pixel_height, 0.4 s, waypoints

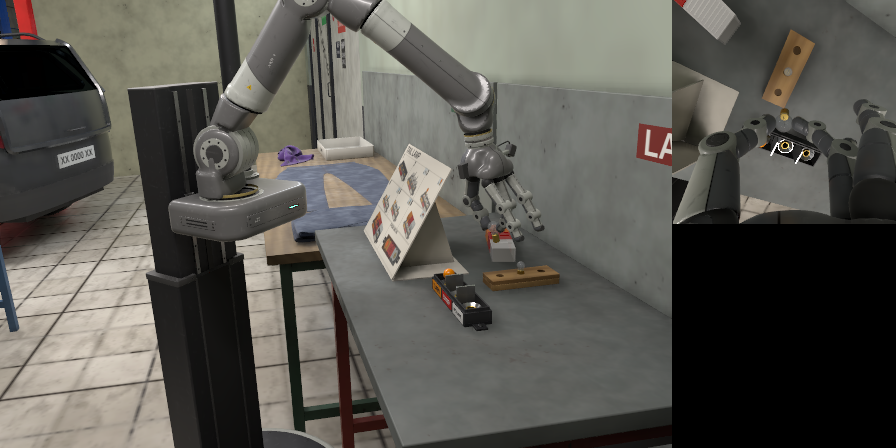R 324 373 1242, 17 98 2, 51 -7 -86, 20, tips 0 -23 176, 30 99 175, 0 21 177, -30 99 175. Base. Camera 533, -2 28 96, 100 6 0

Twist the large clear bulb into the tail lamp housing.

R483216177491454490486t500510496i500496501m500486495r500496501 B500500500
